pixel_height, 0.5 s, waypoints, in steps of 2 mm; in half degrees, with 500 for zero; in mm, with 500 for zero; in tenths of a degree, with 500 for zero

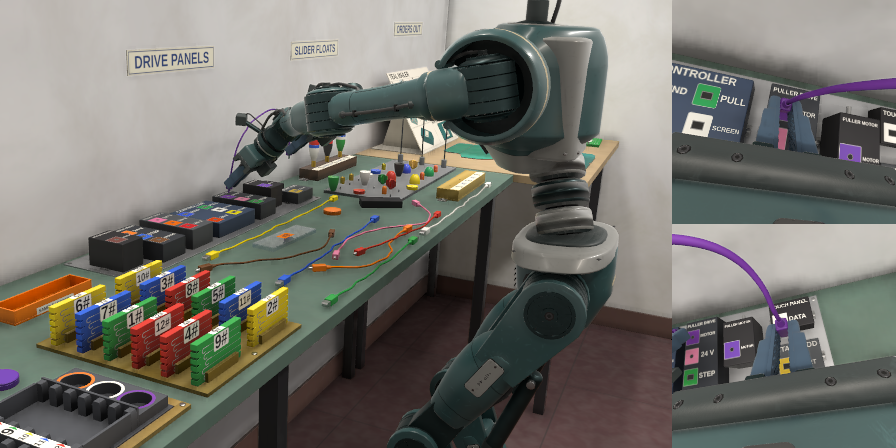R -95 349 1879, -68 66 32, 43 1 90, 11. L -224 404 1730, -63 71 30, 43 0 90, 11. Base. Camera 1282, 1 28 96, 100 -4 0

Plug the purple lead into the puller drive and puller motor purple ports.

R291148466500500500489 L230191427499499499489 B500500500
